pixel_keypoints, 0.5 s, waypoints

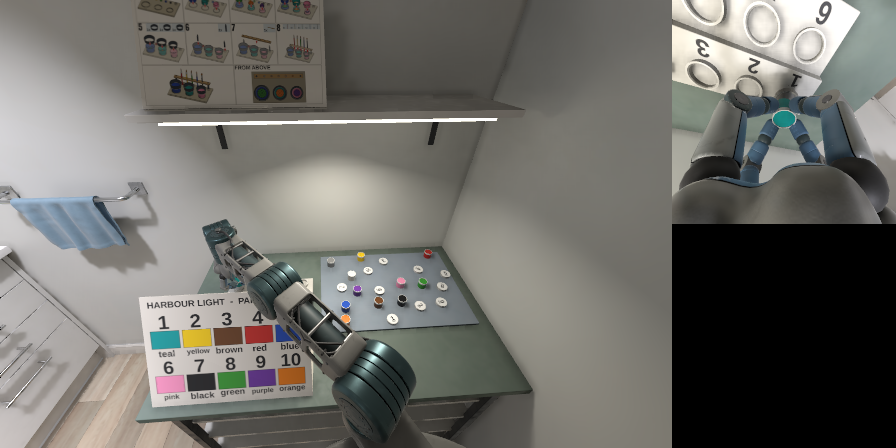R -361 204 880, -10 67 73, -93 -32 18, 27, tips 0 -22 157, 23 0 157, 0 23 157, -23 0 157. Base. Camera 1565, 0 -81 -59

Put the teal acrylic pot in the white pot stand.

R394560513405588514398583510t500502499i497500499m500497499r503500499 B500500500
